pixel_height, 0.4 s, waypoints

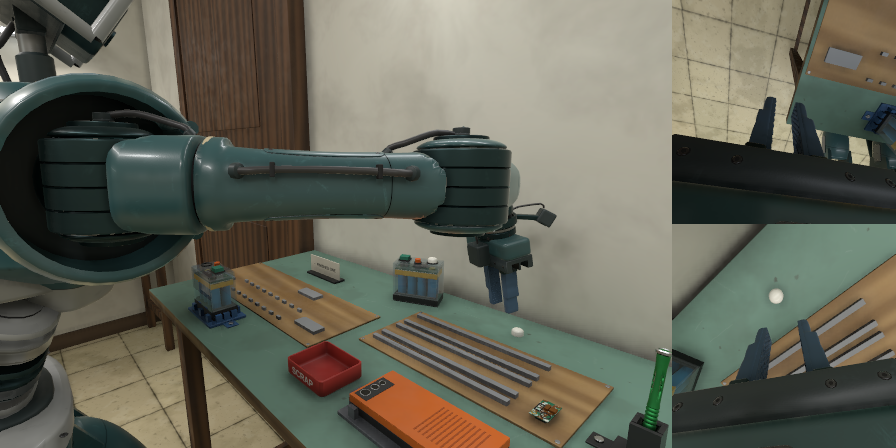R 279 279 644, 17 98 2, 23 -2 -97, 32. L -402 193 1043, 0 100 0, 63 0 -77, 19. Base. Camera 347, -1 21 98, 100 3 0

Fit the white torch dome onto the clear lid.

R518311039502509496500 L183214155501499501500 B500500500
